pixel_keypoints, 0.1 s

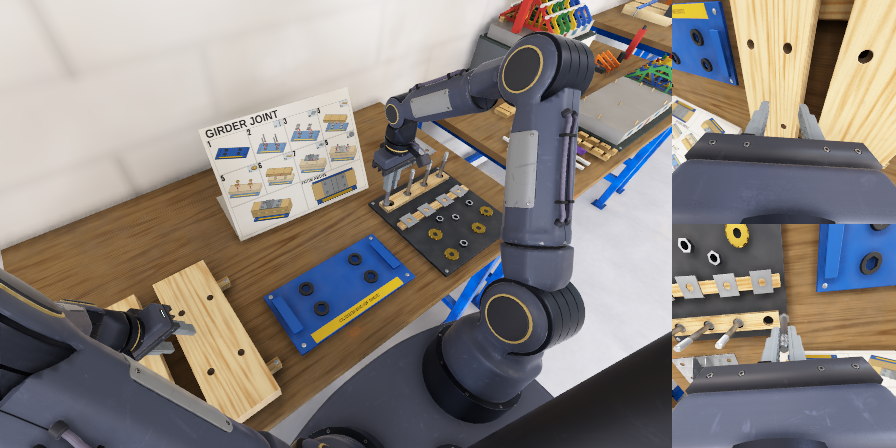R 143 -103 941, -3 65 76, -80 44 -41, 11. L -299 217 675, 25 33 91, -77 64 -2, 42. Base. Camera 760, 3 -65 -76

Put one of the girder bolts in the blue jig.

R549408457545461459539466463 L294664500 B500500500
